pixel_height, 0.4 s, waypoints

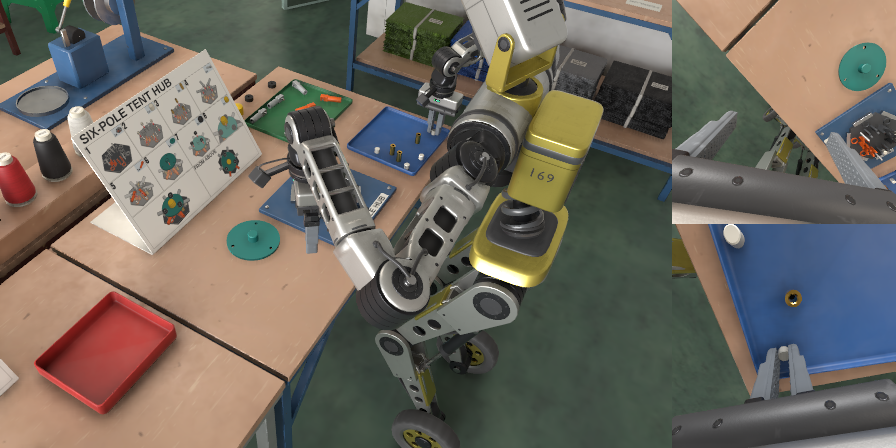R 313 975 1341, 0 100 0, -87 0 50, 12. L -22 757 745, 0 100 0, -14 0 99, 110. Base. Camera 997, 3 71 70, 100 -4 0

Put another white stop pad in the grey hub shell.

R435119054500500500488 B500500500
